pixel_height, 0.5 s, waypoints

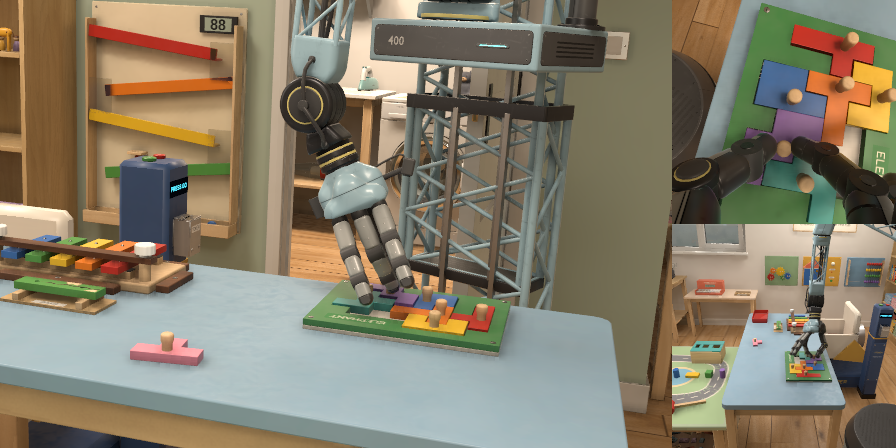R 99 340 1226, 46 88 -14, -11 -10 -99, 12, tips 0 -19 175, 30 111 168, 0 16 178, -30 110 168. Camera 388, 1 21 98, 100 -6 0

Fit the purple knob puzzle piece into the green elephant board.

R389277044500500500488t500502499i500499500m500496498r500500500
